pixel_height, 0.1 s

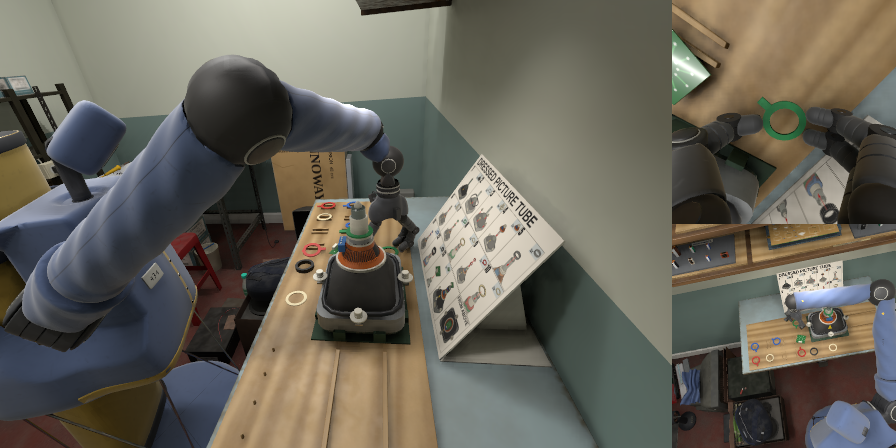R 107 508 753, 0 100 0, 91 0 41, 50, tips 0 -37 160, 15 35 162, -15 35 162. Base. Camera 522, -4 48 88, 100 8 0

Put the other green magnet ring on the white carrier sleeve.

R387250012500500500498t500502499i500497500m500497500 B500500500
